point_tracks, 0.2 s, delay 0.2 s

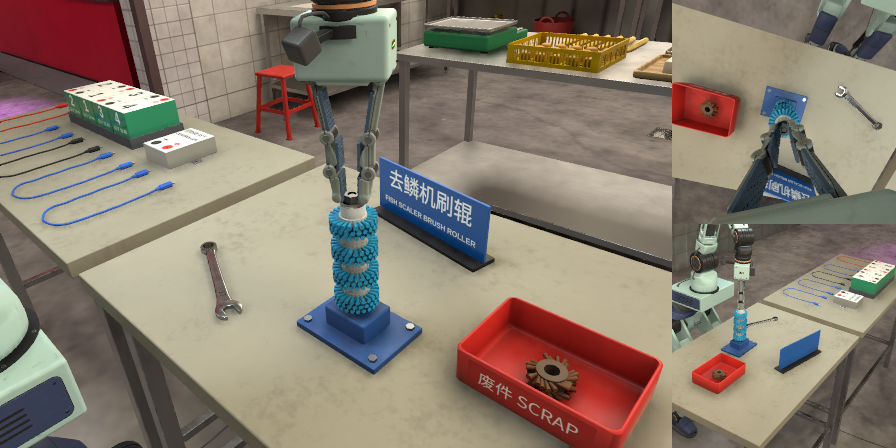R 18 -47 587, 5 87 49, -97 -7 23, 16. Base. Camera 468, -6 -87 -49
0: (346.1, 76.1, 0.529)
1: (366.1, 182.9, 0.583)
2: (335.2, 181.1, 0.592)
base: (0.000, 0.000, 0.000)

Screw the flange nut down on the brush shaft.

0: (346.3, 75.8, 0.530)
1: (367.1, 187.6, 0.572)
2: (335.1, 175.6, 0.605)
